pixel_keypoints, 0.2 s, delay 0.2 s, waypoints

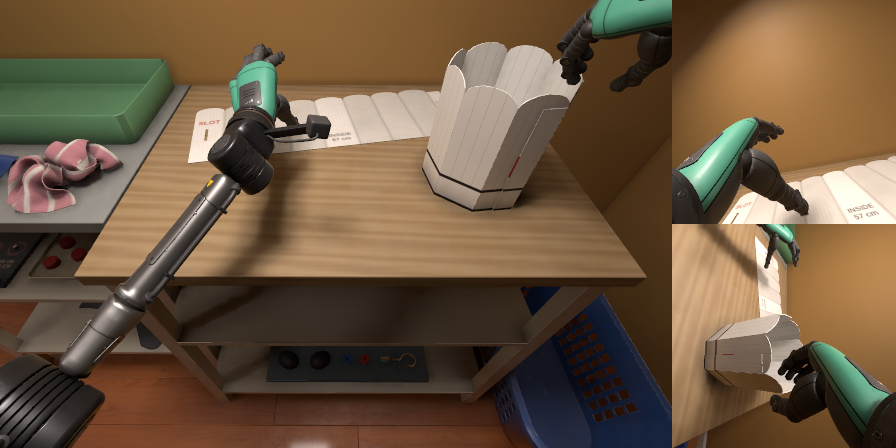R 320 -180 405, 34 26 91, -78 -46 42, 31, tips 15 24 124, 21 69 126, 4 70 125, -12 70 122, -27 73 109. L -85 -227 570, 23 -26 94, 25 95 20, 96, tips 15 12 123, 21 -106 124, 4 -106 125, -13 -107 122, -28 -104 102. Base. Head 0 36. Camera 1214, 0 -66 -75

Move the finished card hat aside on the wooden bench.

R810152499784290499734271503t500499500i500500500m500500500r500500500l500500500 L473294640490356616492261615m500500500 B500500500 E500499
